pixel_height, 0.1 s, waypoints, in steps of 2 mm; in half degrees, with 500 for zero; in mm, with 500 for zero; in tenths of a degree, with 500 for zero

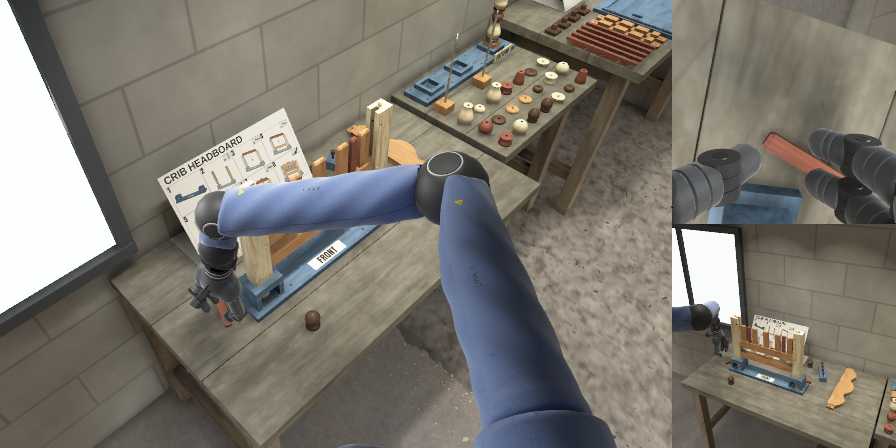R -268 1087 723, -16 98 11, -82 -19 54, 31, tips 0 -27 177, 15 26 178, -15 26 178. Base. Camera 1889, 1 74 68, 100 -1 0

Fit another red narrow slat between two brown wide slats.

R217305396501483496501t500500500i500500500m500500500 B500500500
